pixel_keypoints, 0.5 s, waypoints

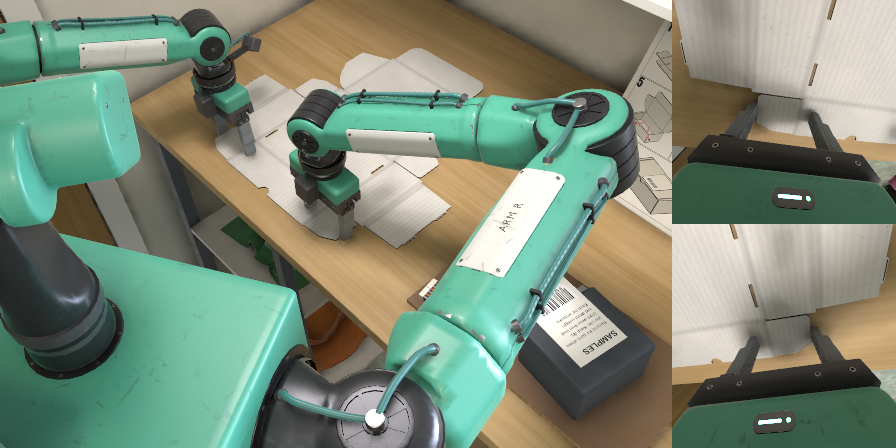R -13 -13 1191, 5 61 79, 65 58 -48, 77. L -179 -154 1331, 14 68 72, 64 49 -59, 77. Base. Camera 909, -9 -65 -76

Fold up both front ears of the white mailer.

R480399500469454499506501499 L385286490416386494386351490 B500500500
